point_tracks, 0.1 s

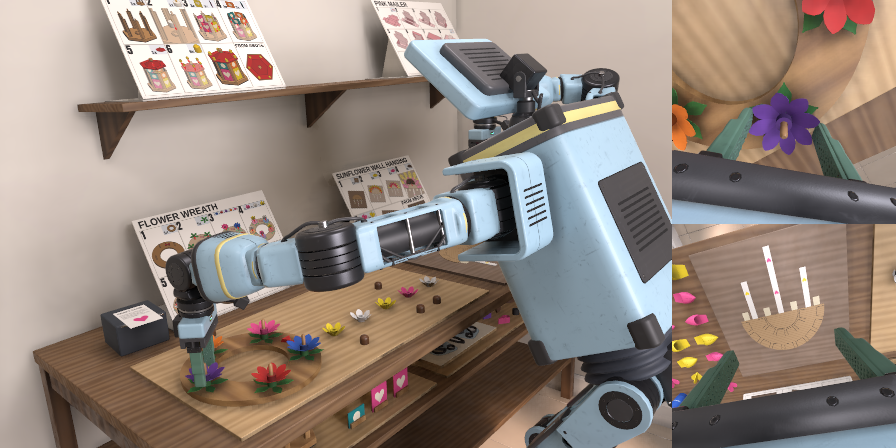R 449 -167 1749, 6 96 26, -69 23 -69, 110. L -254 283 1126, 6 97 25, -1 26 -97, 68. Base. Camera 600, -6 -96 -26
0: (484.0, 127.4, 1.718)
1: (494.7, 164.1, 1.793)
2: (472.4, 171.1, 1.704)
10: (196.3, 311.5, 1.095)
11: (198.5, 380.6, 1.083)
12: (209.0, 357.8, 1.169)
base: (0.000, 0.000, 0.000)

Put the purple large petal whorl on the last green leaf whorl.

10: (196.3, 311.5, 1.095)
11: (197.5, 382.7, 1.076)
12: (209.8, 356.0, 1.176)
